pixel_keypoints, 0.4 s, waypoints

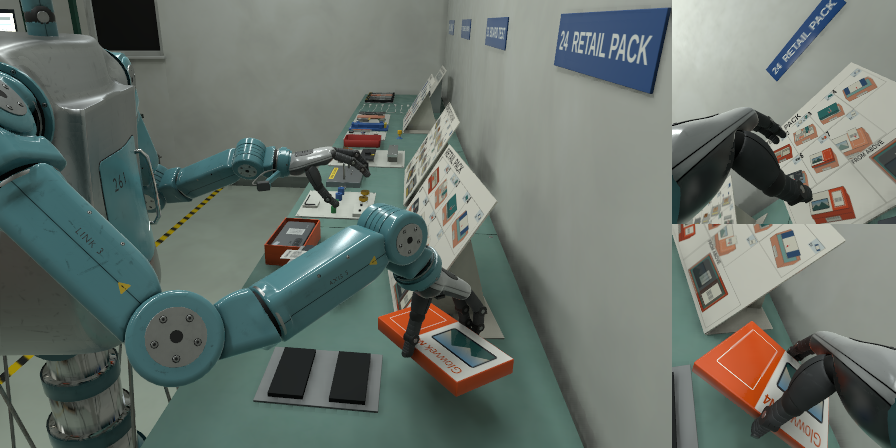R 155 171 763, 1 93 35, 88 -17 44, 96, tips 15 -10 124, 20 104 124, 4 103 125. L 28 -80 1105, 72 64 26, -69 68 25, 80, tips 15 0 125, 21 -94 125, 4 -94 125. Base. Camera 537, -1 -93 -37

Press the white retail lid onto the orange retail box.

R583525535561655514592612550t501524504i499486503m501490500 L472387500497466500527421501i500501500m500500500 B500500500
